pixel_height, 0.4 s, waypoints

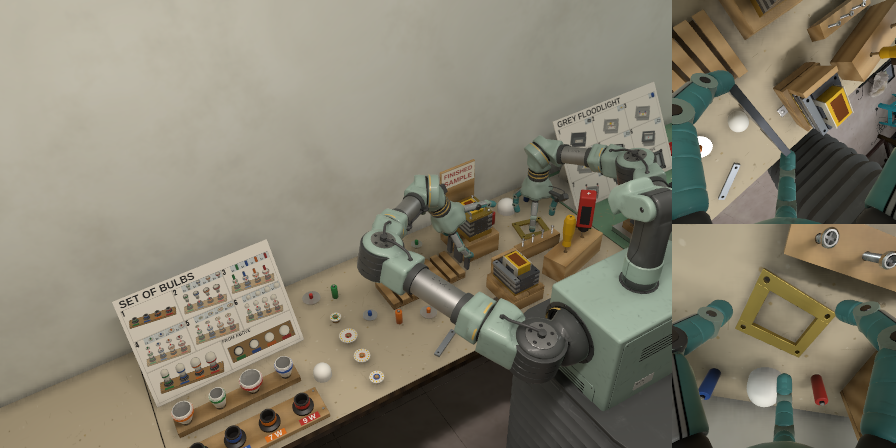R 467 1288 1527, 0 100 0, -98 0 -22, 101, tips 0 -58 147, 50 29 147, -50 29 147. L 218 1149 1304, 44 87 22, 78 -50 39, 137, tips 0 112 126, 53 -25 148, -53 -26 148. Base. Camera 1344, -7 63 77, 99 12 0

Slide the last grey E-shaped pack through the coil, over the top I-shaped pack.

R533215056500500500501t500500500i500500500m500500500 L514244193500500499485t500500500i480506499m520506499 B500500500
